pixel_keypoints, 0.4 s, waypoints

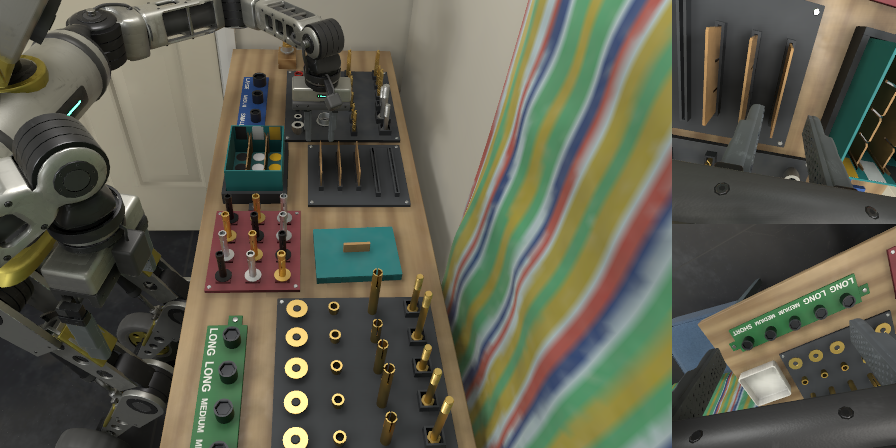R -239 89 604, -4 69 72, 17 -71 68, 110. L -33 -185 1102, -5 69 72, -100 0 -6, 35. Base. Camera 777, 4 -69 -72

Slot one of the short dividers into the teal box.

R257508500 L487299512472373512498374511 B499500500
